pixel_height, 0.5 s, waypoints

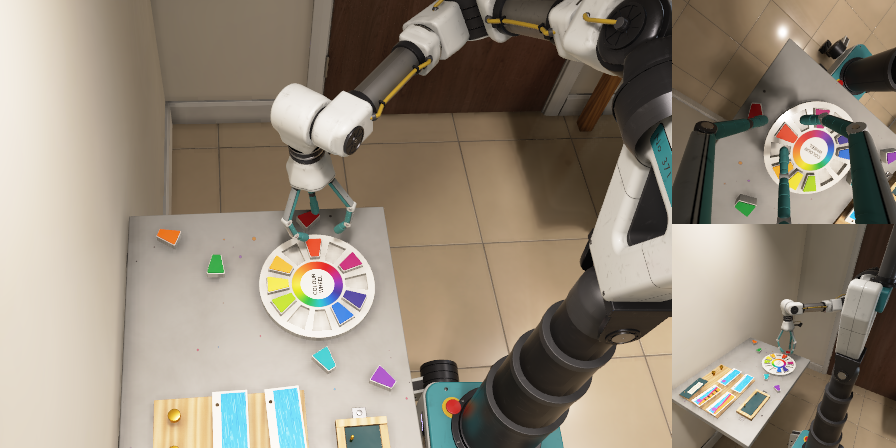R 76 1186 751, 16 98 -6, 21 -10 -97, 56, tips 0 -34 199, 30 17 199, -29 17 199. Base. Camera 1251, 8 84 53, 100 -9 0

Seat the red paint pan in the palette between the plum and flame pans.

R314213048486566480501t500501500i500500500m500500500 B500500500
